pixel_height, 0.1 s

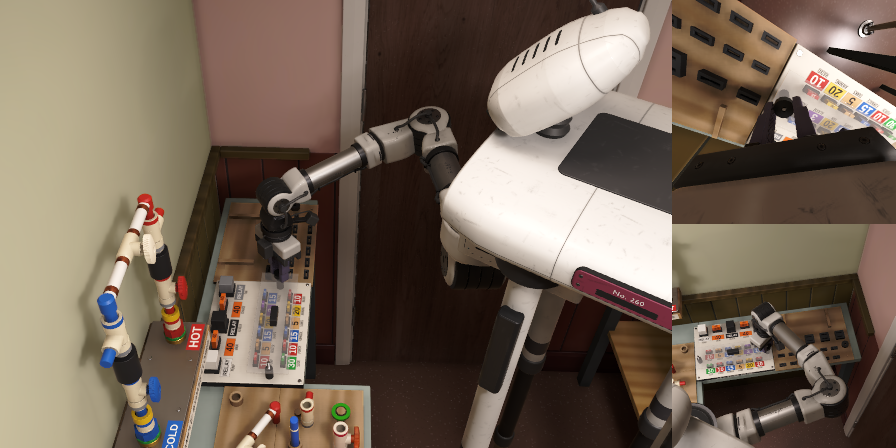R -115 1097 1078, 0 100 0, 64 0 -77, 25. Base. Camera 1156, 1 66 75, 100 -1 0

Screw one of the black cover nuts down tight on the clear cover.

R278271059500500500511 B500500500
